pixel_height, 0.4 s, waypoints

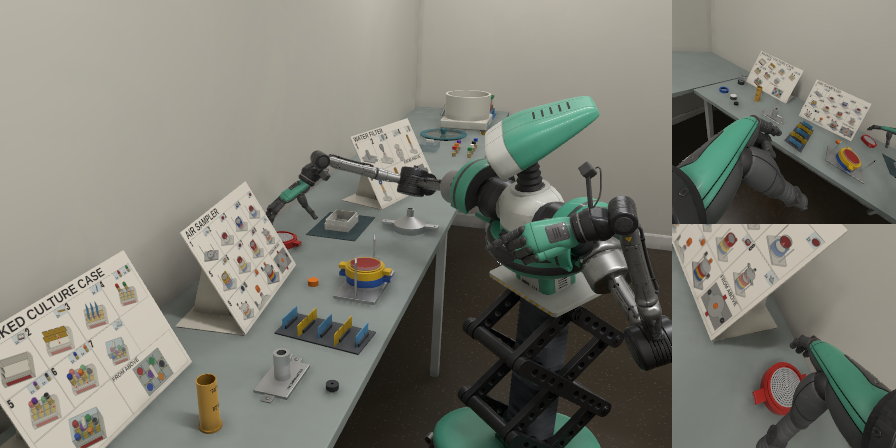R -147 738 1912, 1 100 -3, -94 0 -34, 96, tips 15 -29 113, 21 123 113, 4 123 115, -13 123 111, -29 118 92. L 361 511 1198, -33 57 75, 91 0 41, 68, tips 15 9 124, 15 -103 125, 6 -44 74, -10 -40 66, -21 -39 60. Base. Camera 828, 0 36 93, 100 1 0

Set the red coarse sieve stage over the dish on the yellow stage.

R281226056502504502500t500500500i500500500m500500500r500500501l500501499 L512241317500500500499t500500500i500500500m500500500r500500500l500500500 B500500500
